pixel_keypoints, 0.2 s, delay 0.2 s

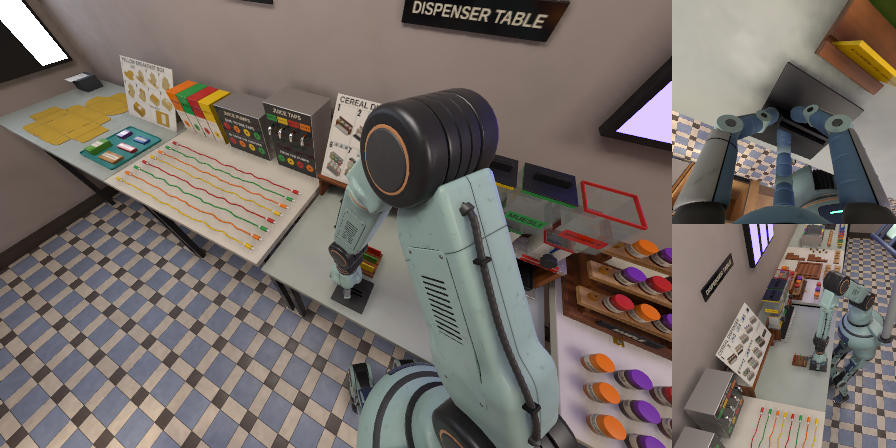R 32 206 751, 1 59 81, 90 36 -26, 17, tips 0 -15 147, 15 9 147, -15 9 147. Base. Camera 721, 0 -59 -81

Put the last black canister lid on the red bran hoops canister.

R514563470505581476518590472t500529479i461478467m539478466 B500500500
